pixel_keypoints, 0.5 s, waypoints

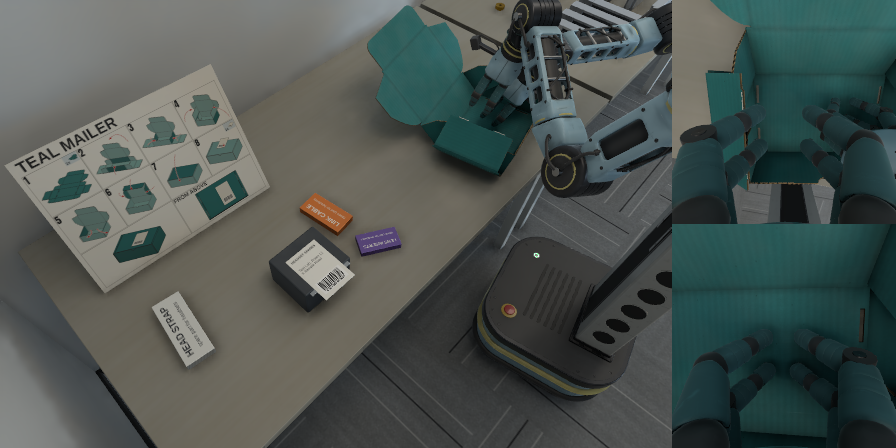R 407 -285 1234, -32 45 83, 54 -64 55, 18, tips 18 -17 131, 19 17 131, -19 13 130, -19 -16 131. L 340 -285 1082, -16 48 86, 55 -68 48, 32, tips 19 24 131, 19 -24 131, -19 -24 131, -19 24 131. Base. Camera 1619, -1 -58 -81

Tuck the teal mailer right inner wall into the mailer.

R683293508651346506656336507t500500500i500500500m500515506r500499500 L669267520649314520639336517t500500500i500500500m500500500r500500500 B500500500
